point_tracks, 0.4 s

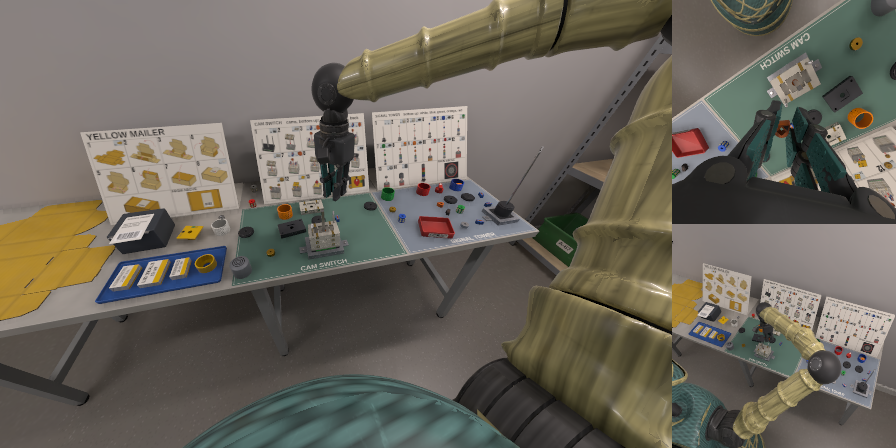R -3 -92 594, 1 75 66, -82 -38 43, 17. Base. Camera 517, 0 -75 -66
0: (333.4, 144.0, 0.514)
1: (339.8, 190.6, 0.586)
2: (328.3, 186.3, 0.602)
base: (0.000, 0.000, 0.000)

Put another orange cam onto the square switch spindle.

0: (323.5, 153.9, 0.507)
1: (328.5, 200.0, 0.579)
2: (321.3, 195.3, 0.594)
